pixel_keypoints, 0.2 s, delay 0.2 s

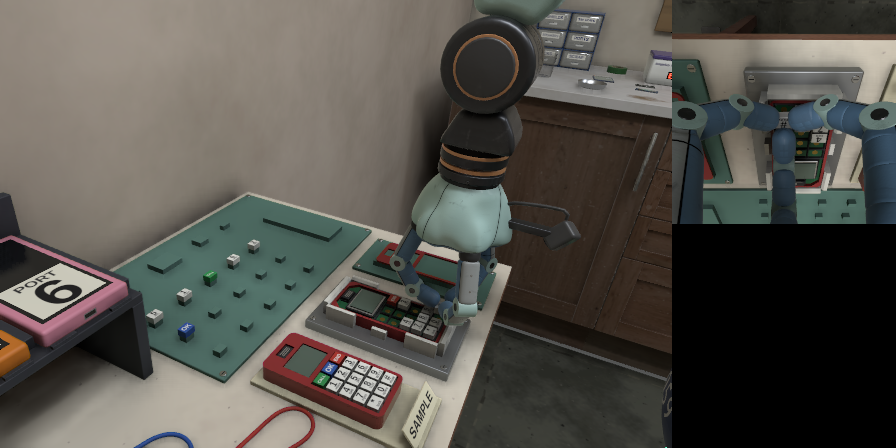R 113 89 522, -7 88 46, -83 21 -51, 9, tips 0 -13 133, 11 6 133, -11 6 133. Base. Camera 345, 6 -88 -46

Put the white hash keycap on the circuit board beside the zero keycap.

R625481507611627502597635511t500505497i494497495m505496496 B500500500
